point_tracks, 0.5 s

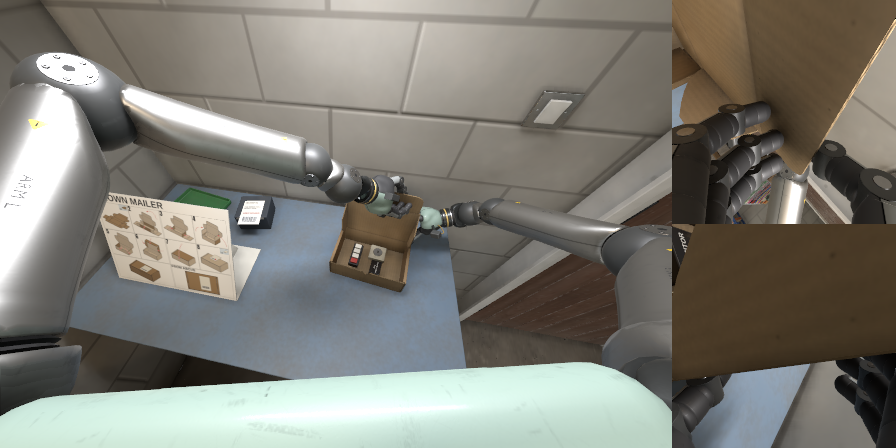R 195 11 753, -94 19 29, -31 -80 -50, 80, tips 0 -50 145, 23 48 147, 0 48 147, -23 48 147. L 176 -62 609, 70 7 71, 23 -96 -13, 12, tips 0 22 145, 23 -19 147, 0 -8 147, -23 -7 147. Base. Head -3 52. Camera 705, 0 -61 -79
0: (430.9, 219.4, 0.718)
1: (395.6, 237.7, 0.778)
2: (390.1, 213.9, 0.728)
3: (0.000, -0.050, 0.145)
4: (0.023, 0.048, 0.147)
5: (0.000, 0.048, 0.147)
6: (-0.023, 0.048, 0.147)
10: (374.4, 192.7, 0.524)
11: (401.5, 194.3, 0.607)
12: (398.3, 205.8, 0.611)
13: (0.000, 0.022, 0.145)
14: (0.023, -0.019, 0.147)
15: (0.000, -0.008, 0.147)
16: (-0.023, -0.007, 0.147)
base: (0.000, 0.000, 0.000)
head: (-0.054, 0.906)

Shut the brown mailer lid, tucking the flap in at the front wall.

0: (430.8, 219.9, 0.716)
1: (395.5, 238.2, 0.777)
2: (389.9, 214.6, 0.726)
10: (370.9, 206.8, 0.524)
11: (400.3, 200.8, 0.600)
12: (398.2, 207.9, 0.607)
13: (0.000, -0.012, 0.129)
14: (0.023, 0.004, 0.139)
15: (0.000, 0.013, 0.136)
16: (-0.023, 0.009, 0.138)
head: (-0.057, 0.904)
